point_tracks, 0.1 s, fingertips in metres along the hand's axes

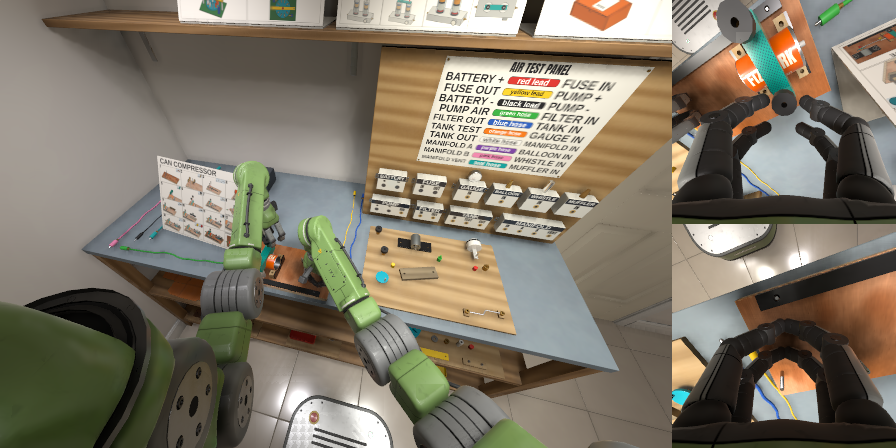R -54 190 794, -1 67 74, -87 -36 32, 0, tips 19 -4 145, 18 5 145, -18 5 145, -18 -4 145. L -223 45 802, 0 67 74, -72 -51 47, 32, tips 18 24 146, 18 -24 147, -18 -23 146, -18 23 146. Base. Camera 748, 0 -67 -74
0: (317.3, 259.1, 0.705)
1: (321.6, 280.0, 0.791)
2: (316.6, 277.4, 0.797)
3 thumb: (0.019, -0.004, 0.145)
4 index: (0.018, 0.005, 0.145)
5 middle: (-0.018, 0.005, 0.145)
6 ring: (-0.018, -0.004, 0.145)
10: (261.8, 211.4, 0.713)
11: (265.6, 232.2, 0.814)
12: (274.5, 240.4, 0.789)
13 thumb: (0.018, 0.024, 0.146)
14 index: (0.018, -0.024, 0.147)
15 middle: (-0.018, -0.023, 0.146)
16 ring: (-0.018, 0.023, 0.146)
base: (0.000, 0.000, 0.000)

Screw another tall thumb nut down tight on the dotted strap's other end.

0: (317.7, 261.6, 0.713)
1: (322.2, 282.1, 0.798)
2: (317.2, 279.5, 0.805)
3 thumb: (0.019, 0.022, 0.129)
4 index: (0.018, -0.030, 0.119)
5 middle: (-0.018, -0.029, 0.120)
6 ring: (-0.018, 0.030, 0.119)
10: (259.8, 210.2, 0.718)
11: (261.3, 233.6, 0.811)
12: (275.2, 236.5, 0.802)
